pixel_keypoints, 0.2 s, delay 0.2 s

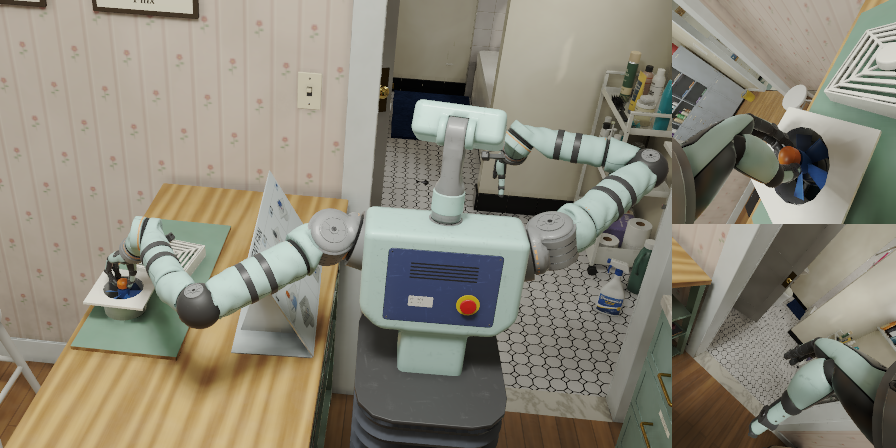R 423 -103 1994, -5 85 52, 7 -52 85, 81, tips 13 -10 103, 18 89 104, 3 90 105. L -513 142 1858, -4 85 52, 89 27 -37, 20, tips 13 -25 104, 20 -57 105, 5 -57 105. Base. Camera 1207, 5 -85 -52

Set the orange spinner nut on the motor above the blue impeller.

R668377500663453500659426500t500500500 L284526500289592498288584501t501491497i499508498m500507498 B500500500
